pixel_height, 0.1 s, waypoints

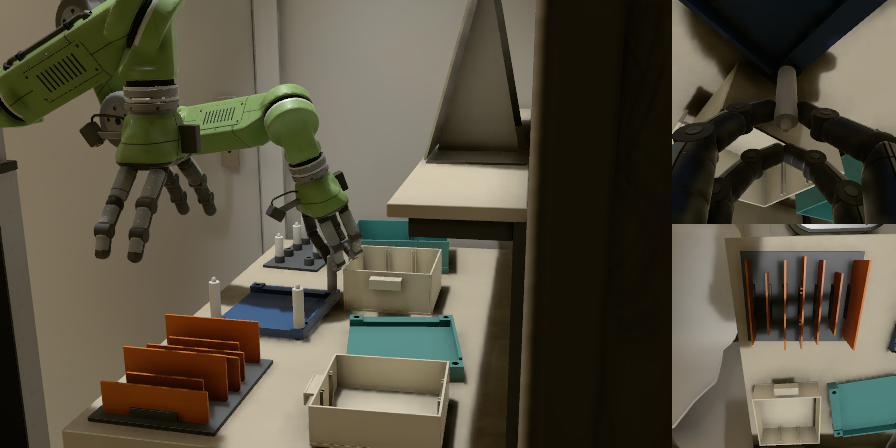R -206 241 884, 0 100 0, 23 0 97, 126, tips 18 -101 127, 18 102 129, -18 102 129, -18 -102 129. L 3 372 1235, 30 94 16, -45 -1 90, 8, tips 18 13 145, 18 -11 145, -18 -5 145, -18 5 145. Base. Camera 447, -1 25 97, 100 2 0

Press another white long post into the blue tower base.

R163239205500500500500t500500499i500501499m500501499r500499499 L339265059500500502492t500475486i500536477m500533476r500466476 B501500499
